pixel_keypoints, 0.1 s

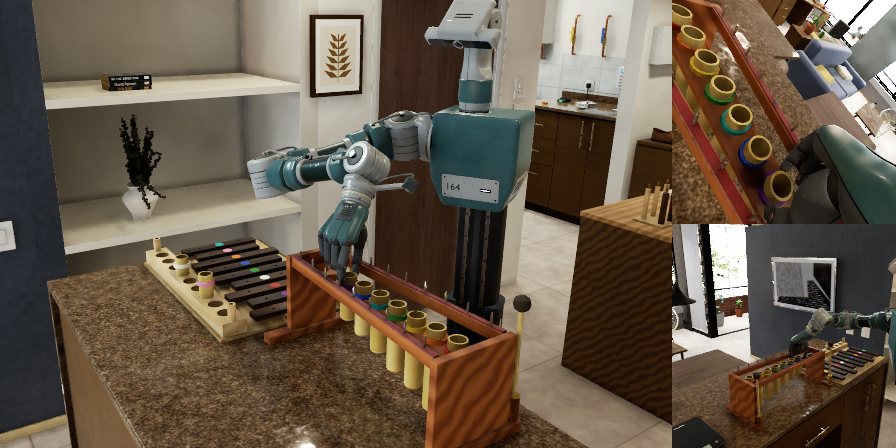R 25 98 1236, 0 95 32, -47 28 -84, 23, tips 15 20 124, 15 73 125, 6 43 73, -10 40 65, -21 39 59. Base. Camera 663, 1 -95 -32

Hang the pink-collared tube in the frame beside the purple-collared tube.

R512481498516565496507575500t500500500i500500500m500500500r500500500l500500501
